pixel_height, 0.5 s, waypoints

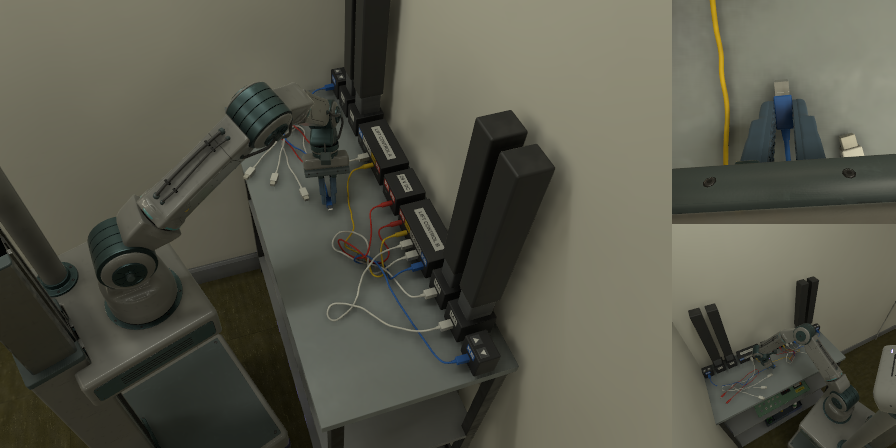R -19 1139 991, 6 91 -40, -99 0 -15, 14. Base. Camera 1168, 0 78 62, 100 0 0

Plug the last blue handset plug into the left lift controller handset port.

R332169077500439500486 B500500500
